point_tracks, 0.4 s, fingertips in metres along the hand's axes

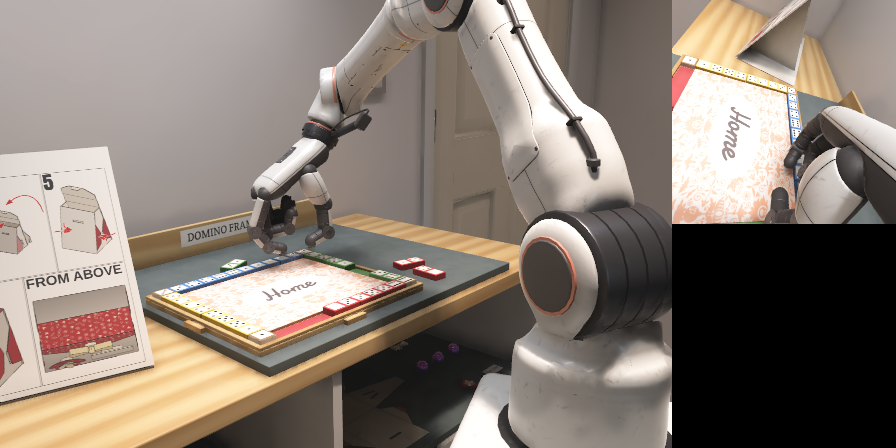R -67 48 1122, 15 97 16, -93 20 -32, 17, tips 24 39 154, 24 93 156, 9 62 104, -14 56 91, -31 56 83. Base. Camera 372, -2 -97 -24
0: (284.2, 182.1, 1.102)
1: (306.0, 248.8, 1.128)
2: (285.6, 253.4, 1.116)
3 thumb: (0.024, 0.039, 0.154)
4 index: (0.024, 0.093, 0.156)
5 middle: (0.009, 0.062, 0.104)
6 ring: (-0.014, 0.056, 0.091)
7 little: (-0.031, 0.056, 0.083)
base: (0.000, 0.000, 0.000)

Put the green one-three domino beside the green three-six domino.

0: (237.0, 184.2, 1.131)
1: (259.7, 248.2, 1.162)
2: (239.5, 251.8, 1.159)
3 thumb: (0.024, 0.040, 0.155)
4 index: (0.024, 0.094, 0.157)
5 middle: (0.009, 0.062, 0.105)
6 ring: (-0.014, 0.057, 0.094)
7 little: (-0.030, 0.055, 0.084)
